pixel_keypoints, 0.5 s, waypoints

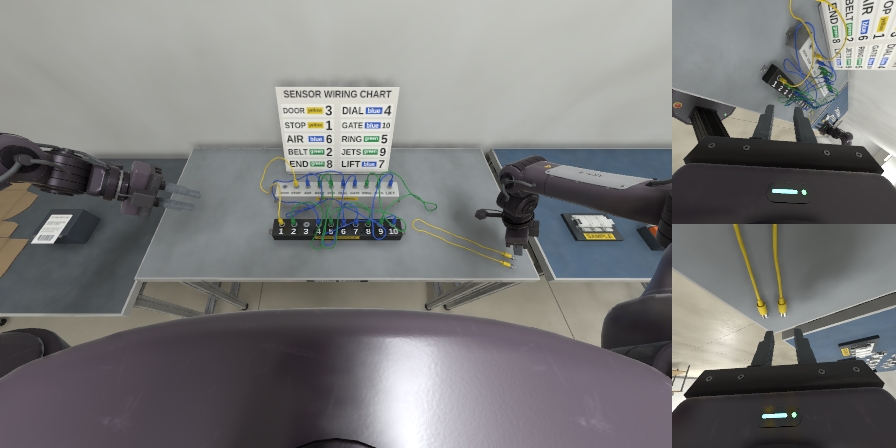R 566 71 693, 51 63 59, 45 -78 44, 28. L -361 -59 561, 65 16 74, 53 -79 -30, 28. Base. Head 0 60. Camera 708, 0 -49 -87

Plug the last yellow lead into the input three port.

R678498506680543504681524505 L290446500357455499351478498 B500500500 E499500
